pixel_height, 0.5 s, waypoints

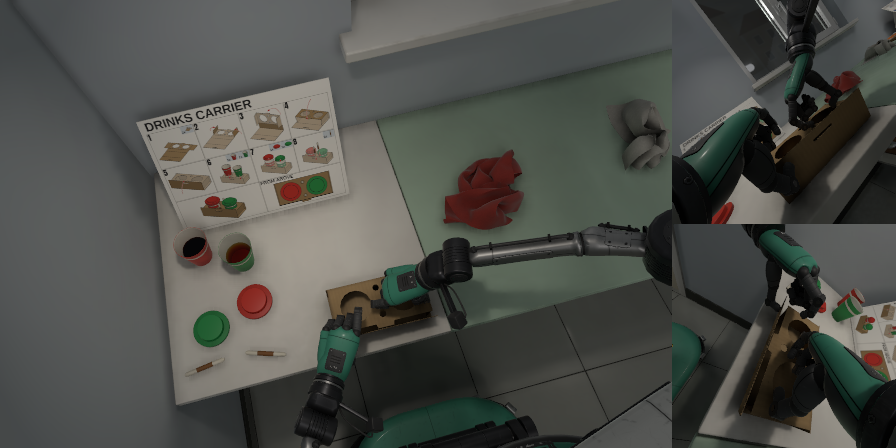R 88 986 265, 8 100 0, -99 8 -11, 31, tips 16 15 107, 16 79 108, 6 43 74, -10 40 66, -21 39 60. L -10 971 218, 20 73 65, -21 68 -71, 30, tips 17 -16 107, 16 -78 108, 7 -43 74, -10 -40 66, -22 -39 60. Base. Camera 1035, -5 90 42, 100 5 0

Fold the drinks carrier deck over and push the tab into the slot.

R400304044500500498503t500500500i498505503m500500500r500500500l500500500 L353319064500500500499t498500500i500501501m500500501r500500499l500501500 B500500500
